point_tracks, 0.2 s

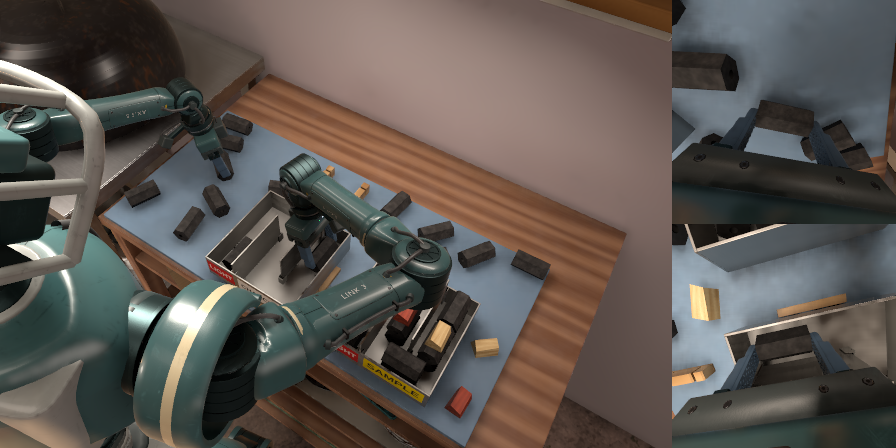R -32 53 1070, 15 68 72, -55 66 -51, 70. L -275 -152 1229, 18 53 82, -33 -76 56, 70. Base. Camera 944, 1 -60 -80
0: (308.9, 208.1, 0.984)
1: (331.8, 233.8, 1.093)
2: (307.4, 263.4, 1.048)
10: (200.3, 125.0, 1.130)
11: (216.4, 147.0, 1.254)
12: (224.3, 172.9, 1.203)
base: (0.000, 0.000, 0.000)

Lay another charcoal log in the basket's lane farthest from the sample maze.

0: (309.0, 209.2, 0.987)
1: (333.7, 232.2, 1.100)
2: (305.2, 266.9, 1.046)
10: (200.1, 125.0, 1.129)
11: (216.5, 147.6, 1.253)
12: (224.0, 172.2, 1.204)
